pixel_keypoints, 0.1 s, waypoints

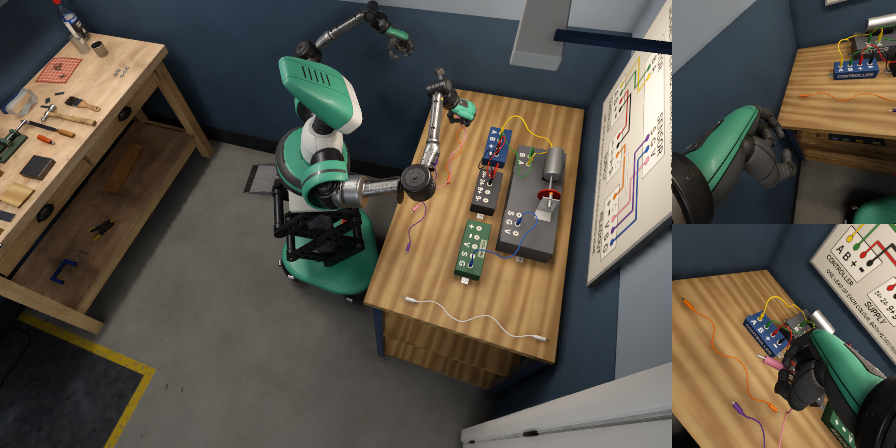R 452 -368 1466, 9 45 89, 100 -6 -7, 0, tips 18 36 106, 19 54 107, 6 45 63, -11 43 57, -22 41 51. L 267 -677 1648, 14 75 64, -98 21 -2, 9, tips 17 -30 107, 18 -64 108, 6 -43 75, -10 -40 66, -22 -39 60. Base. Camera 1347, -11 -49 -86

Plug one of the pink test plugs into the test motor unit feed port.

R634323488624366480633363481t501505497i500497498m500500500r500500500l501500501 L562207500561254500565253500t500500500i500500500m500500500r500500499l501500500 B500500500
